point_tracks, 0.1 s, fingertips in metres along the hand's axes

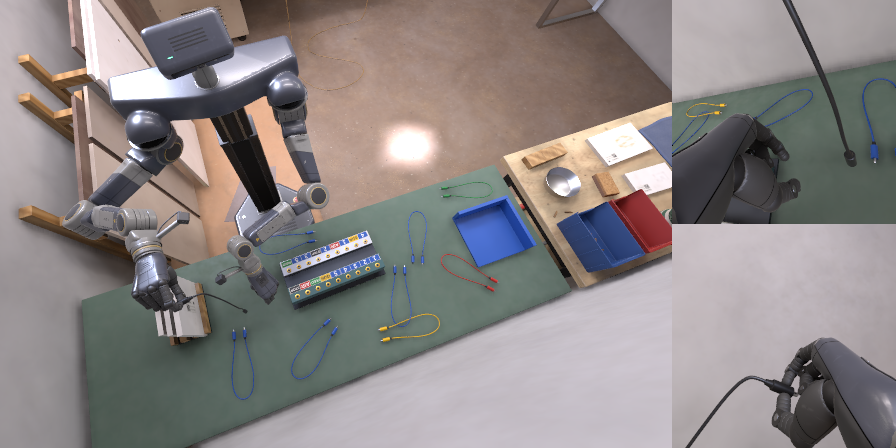R -340 187 677, 43 86 28, 25 19 -95, 1, tips 16 35 106, 19 56 106, 6 45 63, -10 43 56, -22 42 51. L -261 261 1094, -18 51 84, -73 -64 23, 13, tips 15 -27 124, 15 -67 125, 6 -44 75, -10 -40 66, -21 -39 60. Base. Camera 2131, 1 -35 -94
0: (148.5, 263.3, 0.643)
1: (182.3, 305.6, 0.687)
2: (180.2, 309.8, 0.667)
3 thumb: (0.016, 0.035, 0.106)
4 index: (0.019, 0.056, 0.106)
5 middle: (0.006, 0.045, 0.063)
6 ring: (-0.010, 0.043, 0.056)
7 little: (-0.022, 0.042, 0.051)
10: (261.0, 284.5, 0.993)
11: (258.7, 292.7, 1.098)
12: (265.1, 299.2, 1.090)
13 thumb: (0.015, -0.027, 0.124)
14 index: (0.015, -0.067, 0.125)
15 middle: (0.006, -0.044, 0.075)
16 ring: (-0.010, -0.040, 0.066)
17 little: (-0.021, -0.039, 0.060)
base: (0.000, 0.000, 0.000)

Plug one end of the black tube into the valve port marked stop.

0: (148.5, 263.3, 0.643)
1: (182.4, 305.6, 0.687)
2: (180.2, 309.8, 0.667)
3 thumb: (0.020, 0.049, 0.099)
4 index: (0.022, 0.042, 0.096)
5 middle: (0.006, 0.044, 0.063)
6 ring: (-0.011, 0.043, 0.056)
10: (260.9, 284.5, 0.993)
11: (258.7, 292.7, 1.098)
12: (265.1, 299.2, 1.090)
15 middle: (0.006, -0.043, 0.075)
16 ring: (-0.010, -0.040, 0.065)
